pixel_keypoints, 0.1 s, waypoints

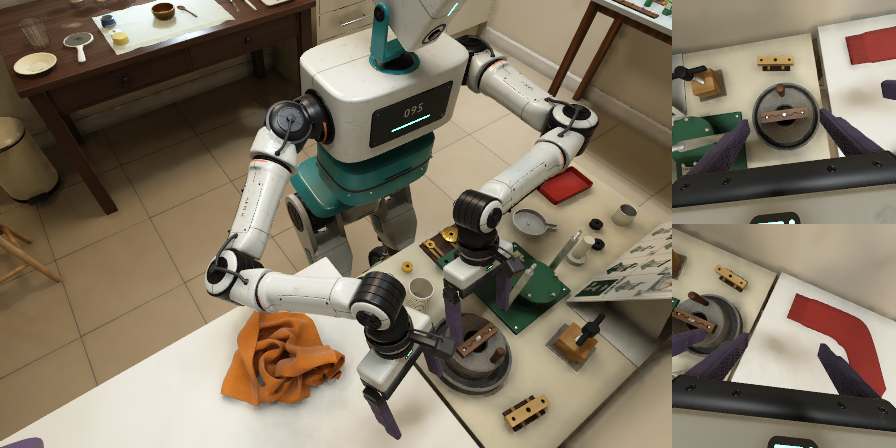R 133 295 715, 30 75 59, -64 62 -46, 118. L 284 189 832, 21 81 55, -82 45 -35, 118. Base. Camera 923, 1 -61 -79

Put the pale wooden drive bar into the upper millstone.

R562699500 L642580507619674508665621506 B500500500
